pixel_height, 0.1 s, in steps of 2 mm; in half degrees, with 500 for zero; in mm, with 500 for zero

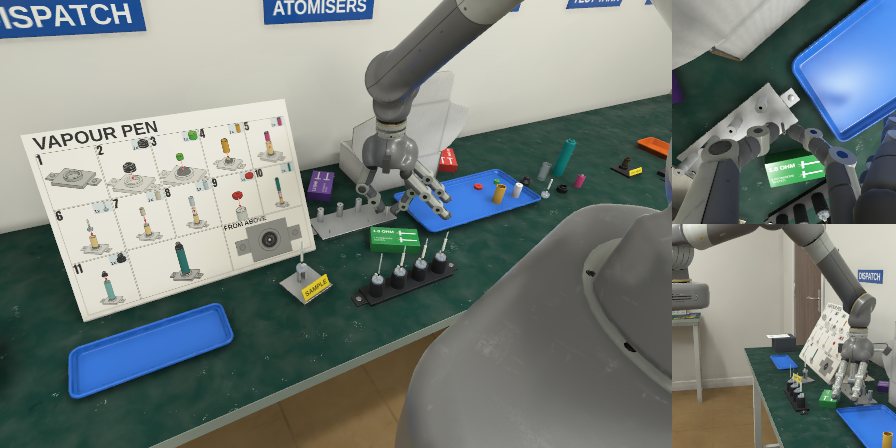R 144 512 736, 10 99 1, 97 -9 -22, 11, tips 0 -18 175, 30 125 157, 0 16 178, -30 125 157. Camera 1354, 3 61 79, 100 -6 0

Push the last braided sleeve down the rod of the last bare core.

R387204421500500500496t500503501i500500500m500496500r500499501
